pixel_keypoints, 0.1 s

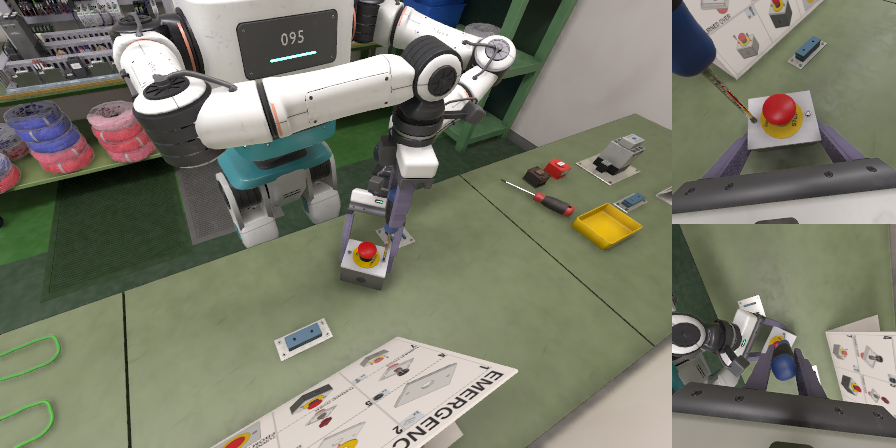R 110 -21 563, -2 65 76, 3 76 -65, 35. L 73 90 727, -19 95 24, -96 -22 15, 101. Base. Camera 638, 3 -65 -76

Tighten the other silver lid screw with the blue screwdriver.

R569407505559478484555488527 L539483500507545499551561501 B500500500
